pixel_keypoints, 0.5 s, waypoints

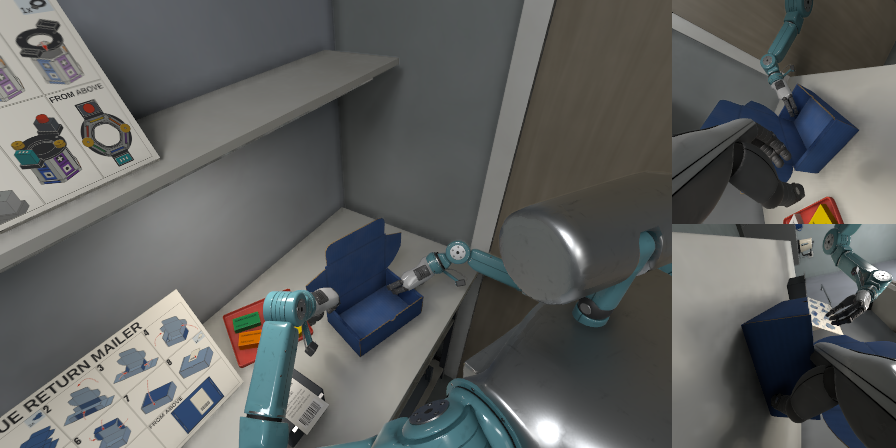R 188 197 1127, -43 38 81, -78 28 -55, 4, tips 15 40 123, 21 58 124, 5 59 125. L -37 227 907, -13 55 83, -72 52 -46, 36, tips 15 -21 125, 21 -72 125, 4 -72 125. Base. Camera 881, -6 -79 -61

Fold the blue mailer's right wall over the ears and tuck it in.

R590575506568589503564592508t503521491i500488496m500490496 L470620502462672490482621515t500522499i500479500m500479500 B500500500
